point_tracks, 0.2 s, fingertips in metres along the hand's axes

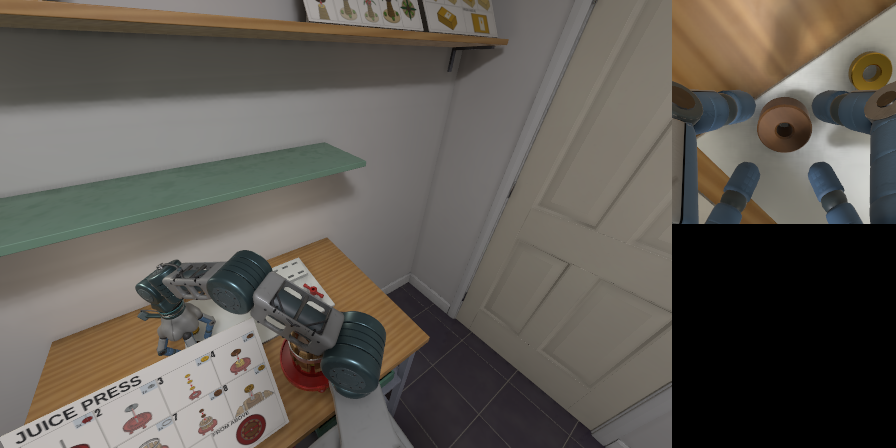R -444 371 753, 0 83 55, 73 -38 57, 64, tips 0 -41 158, 41 0 158, 0 41 158, -41 0 157. Base. Camera 780, 0 -83 -55
0: (178.1, 318.6, 0.687)
1: (177.1, 351.6, 0.729)
2: (205.8, 333.8, 0.777)
3 thumb: (0.000, -0.041, 0.158)
4 index: (0.041, 0.000, 0.158)
5 middle: (0.000, 0.041, 0.158)
6 ring: (-0.041, 0.000, 0.157)
base: (0.000, 0.000, 0.000)

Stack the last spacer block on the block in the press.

0: (180.1, 321.9, 0.695)
1: (178.8, 354.3, 0.738)
2: (207.2, 336.6, 0.785)
5 middle: (0.000, 0.041, 0.157)
6 ring: (-0.041, 0.000, 0.158)
